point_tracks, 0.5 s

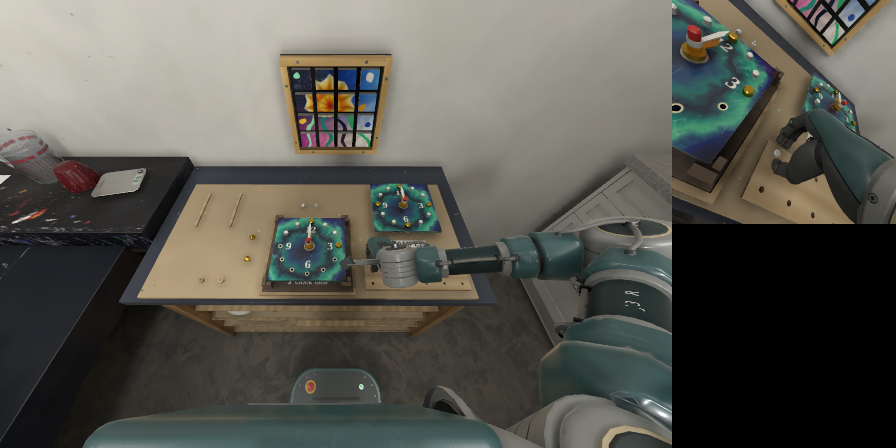R 108 114 665, -1 59 81, 0 -81 59, 24, tips 15 28 124, 24 67 125, 6 66 125, -10 40 66, -21 39 59. Base. Head 0 54. Camera 1454, 0 -59 -81
0: (377.8, 240.1, 0.569)
1: (372.0, 268.3, 0.652)
2: (370.6, 254.9, 0.678)
3: (0.015, 0.028, 0.124)
4: (0.024, 0.067, 0.125)
5: (0.006, 0.066, 0.125)
6: (-0.010, 0.040, 0.066)
7: (-0.021, 0.039, 0.059)
base: (0.000, 0.000, 0.000)
head: (-0.001, 0.941)

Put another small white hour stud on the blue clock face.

0: (377.1, 242.1, 0.578)
1: (371.3, 267.6, 0.666)
2: (370.3, 258.3, 0.684)
3: (0.016, 0.038, 0.122)
4: (0.023, 0.062, 0.124)
5: (0.006, 0.060, 0.123)
6: (-0.010, 0.040, 0.064)
7: (-0.021, 0.039, 0.057)
